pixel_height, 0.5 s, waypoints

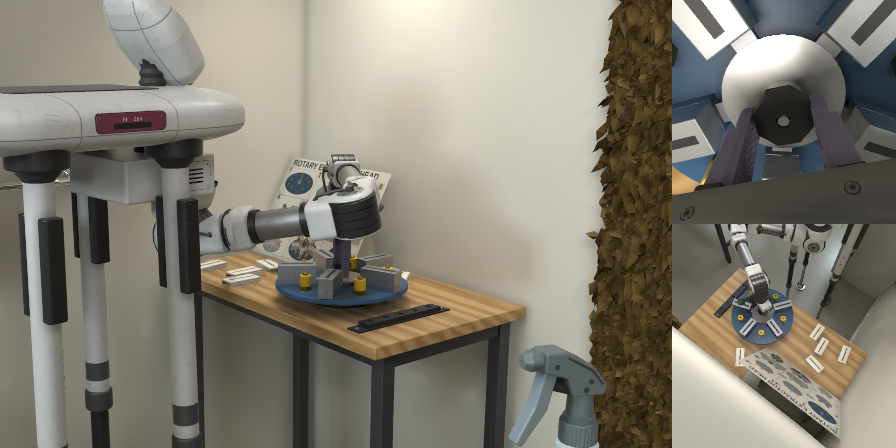R 19 505 2049, 0 100 0, 33 0 -94, 40. Base. Camera 595, 0 20 98, 100 -1 0

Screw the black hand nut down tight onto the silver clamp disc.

R341263089500638500461 B500500500
